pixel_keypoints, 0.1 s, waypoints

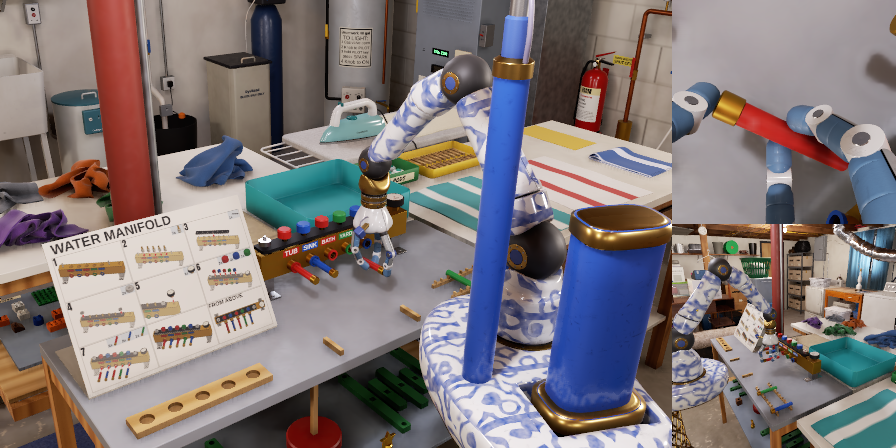R 84 91 1687, -1 91 41, -62 -33 72, 38, tips 0 -54 147, 13 3 149, -13 3 149. Base. Camera 856, 2 -91 -41

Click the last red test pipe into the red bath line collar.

R518488497522562501511552495t500501500i484498493m516497493 B500500500
